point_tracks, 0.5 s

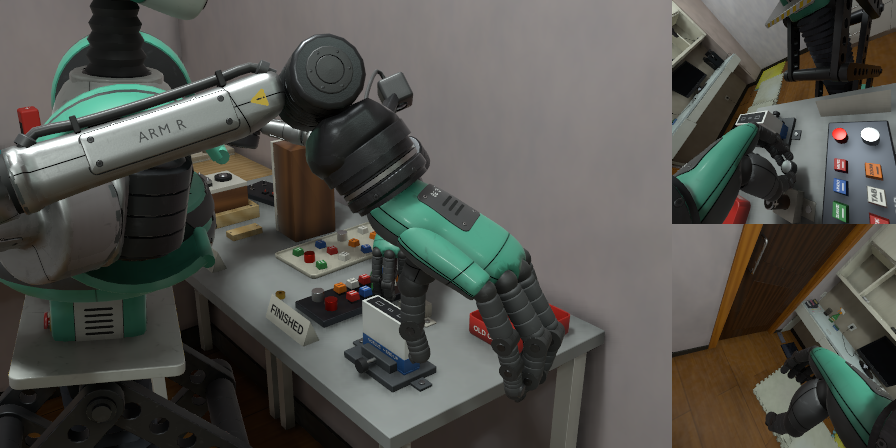R 97 95 549, 4 93 37, 92 12 -39, 60, tips 15 9 124, 21 84 125, 4 84 125, -12 85 122, -27 87 109. L 85 105 1249, 2 92 39, 29 -38 88, 14, tips 15 -32 124, 24 -61 125, 6 -61 125, -10 -42 56, -22 -42 51. Base. Camera 645, -3 -92 -39
0: (473.8, 198.9, 0.504)
1: (416.2, 344.9, 0.564)
2: (525.1, 365.2, 0.533)
3: (0.015, 0.009, 0.124)
4: (0.021, 0.084, 0.125)
5: (0.004, 0.084, 0.125)
6: (-0.012, 0.085, 0.122)
7: (-0.027, 0.087, 0.109)
10: (387.3, 219.7, 1.202)
11: (389.3, 282.3, 1.264)
12: (384.5, 291.8, 1.234)
13: (0.015, -0.032, 0.124)
14: (0.024, -0.061, 0.125)
15: (0.006, -0.061, 0.125)
16: (-0.010, -0.042, 0.056)
17: (-0.022, -0.042, 0.051)
base: (0.000, 0.000, 0.000)

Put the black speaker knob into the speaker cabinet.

0: (473.6, 198.6, 0.504)
1: (415.7, 344.6, 0.564)
2: (525.3, 365.0, 0.533)
4: (0.021, 0.085, 0.126)
5: (0.004, 0.085, 0.125)
10: (381.6, 188.9, 1.191)
11: (382.2, 255.3, 1.247)
12: (380.6, 260.6, 1.229)
13: (0.016, -0.044, 0.120)
14: (0.023, -0.054, 0.123)
15: (0.006, -0.056, 0.123)
16: (-0.011, -0.042, 0.056)
17: (-0.021, -0.041, 0.051)
